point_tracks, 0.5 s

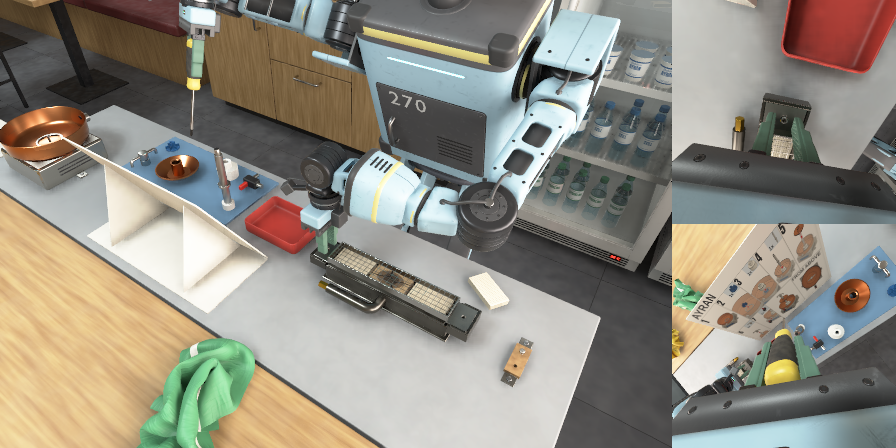R -295 -323 996, -17 89 43, -45 -46 77, 29. L -19 42 1050, 2 74 67, 58 -55 60, 24. Base. Camera 802, -1 -74 -67
0: (196.0, 5.6, 0.944)
1: (196.3, 70.4, 0.977)
2: (191.0, 65.5, 1.015)
10: (324.7, 200.0, 0.969)
11: (332.3, 236.7, 1.063)
12: (320.4, 248.1, 1.037)
base: (0.000, 0.000, 0.000)

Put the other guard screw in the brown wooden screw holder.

0: (196.0, 5.2, 0.944)
1: (194.6, 68.6, 0.988)
2: (192.5, 66.6, 1.003)
10: (325.0, 205.0, 0.976)
11: (332.4, 240.9, 1.070)
12: (320.7, 252.4, 1.044)
